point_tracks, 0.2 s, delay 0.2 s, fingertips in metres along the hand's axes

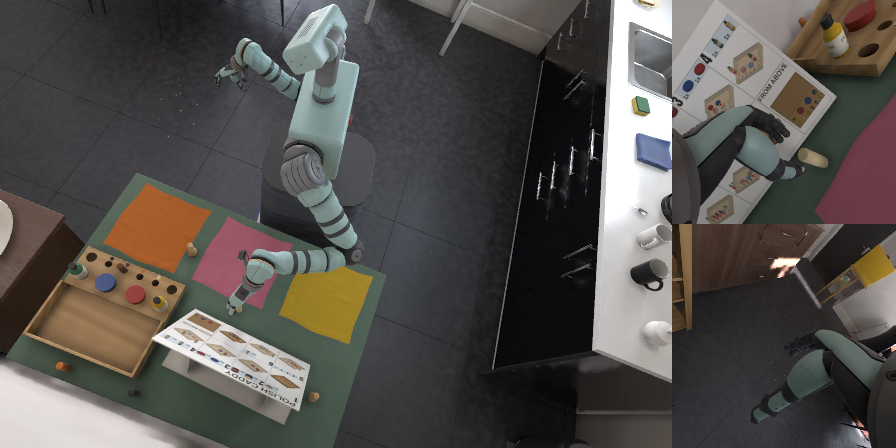R -410 -533 1607, -3 44 90, -98 -17 5, 81, tips 13 -10 103, 18 89 104, 3 90 105. L -307 247 1292, -19 41 89, 56 -70 44, 40, tips 13 -13 104, 17 -65 105, 3 -66 105. Base. Camera 2214, 19 -41 -89
0: (223.3, 61.9, 1.499)
1: (242.4, 88.3, 1.604)
2: (217.3, 84.3, 1.609)
3 thumb: (0.013, -0.010, 0.103)
4 index: (0.018, 0.089, 0.104)
5 middle: (0.003, 0.090, 0.105)
10: (236.1, 291.9, 1.184)
11: (243.5, 294.4, 1.305)
12: (230.8, 309.4, 1.279)
13 thumb: (0.013, -0.013, 0.104)
14 index: (0.017, -0.065, 0.105)
15 middle: (0.003, -0.066, 0.105)
base: (0.000, 0.000, 0.000)

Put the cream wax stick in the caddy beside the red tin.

0: (223.4, 61.9, 1.499)
1: (242.4, 88.3, 1.604)
2: (217.3, 84.3, 1.609)
10: (235.8, 292.6, 1.193)
11: (243.2, 295.0, 1.314)
12: (230.5, 310.0, 1.288)
